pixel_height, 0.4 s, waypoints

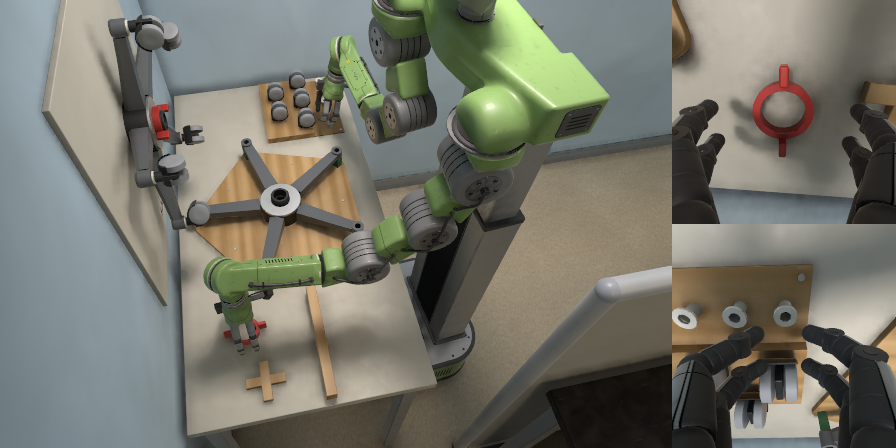R -30 1211 1284, -23 97 -5, 20 0 -98, 34, tips 19 -25 147, 18 25 146, -18 25 146, -18 -25 146. L -229 1227 532, 1 100 0, 28 0 -96, 122, tips 18 69 147, 18 -69 147, -18 -69 147, -18 69 147. Base. Camera 1259, 1 82 57, 100 -1 0

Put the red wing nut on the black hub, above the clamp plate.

R324113048500500500501t500500500i500500500m500500500r500500500 L243324025500500500497t500498500i500503500m500502500r500497500 B500500500
